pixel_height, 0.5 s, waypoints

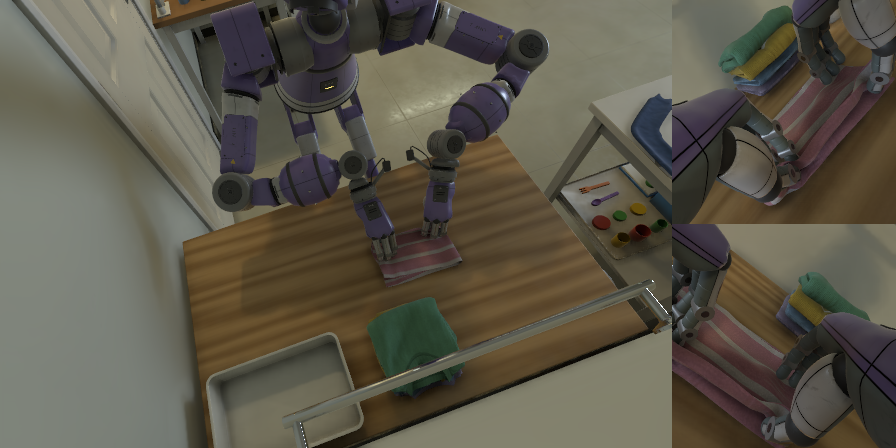R 28 848 415, 8 97 -24, 34 -26 -91, 41, tips 15 19 124, 21 74 125, 4 75 126, -12 75 121. L 143 857 458, -3 98 -19, 16 19 97, 0, tips 20 -44 122, 25 -55 125, 5 -52 124, -12 -50 122. Base. Camera 872, -10 86 50, 99 11 0

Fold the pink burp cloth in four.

R384245022511500503499t500500500i500500500m500500500r500500500 L428230010501500500500t500474487i494519491m500507497r500500500 B500500500
